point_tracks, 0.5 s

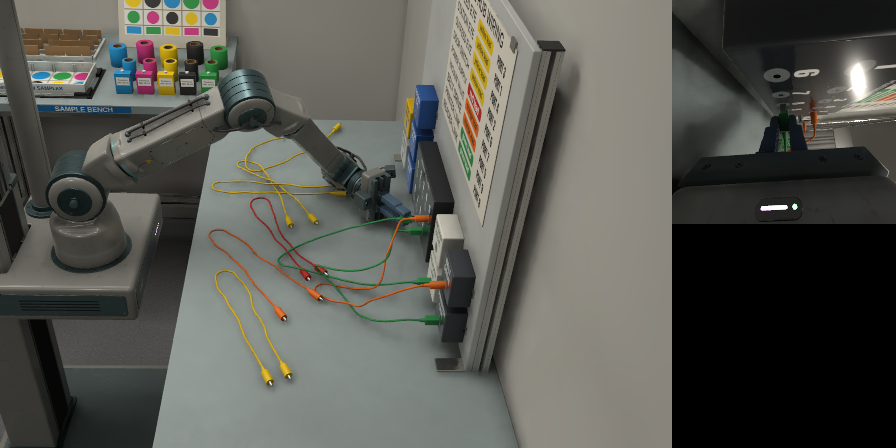R 143 -16 1564, 60 49 -63, 5 -81 -59, 13. Base. Camera 968, 4 -81 -59
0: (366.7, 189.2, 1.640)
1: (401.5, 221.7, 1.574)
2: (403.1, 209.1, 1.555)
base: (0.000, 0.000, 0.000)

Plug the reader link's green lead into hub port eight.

0: (370.2, 189.5, 1.640)
1: (405.5, 219.5, 1.571)
2: (406.5, 211.9, 1.559)
